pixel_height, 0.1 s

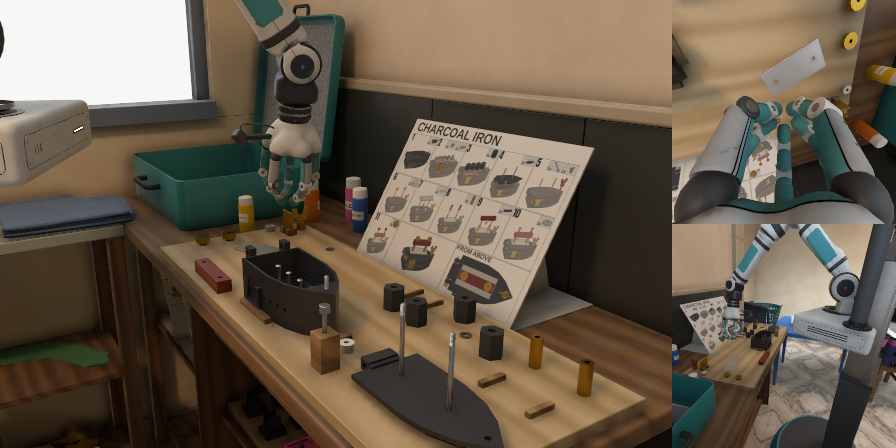R -93 286 1147, -12 98 18, 53 -9 84, 18, tips 0 -17 146, 16 -5 147, 10 14 147, -10 14 147, -17 -5 147. Base. Camera 428, 0 29 96, 100 1 0

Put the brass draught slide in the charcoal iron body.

R287187140503525509501t500500501i500500500m500500500r500501500l500500500 B500500500
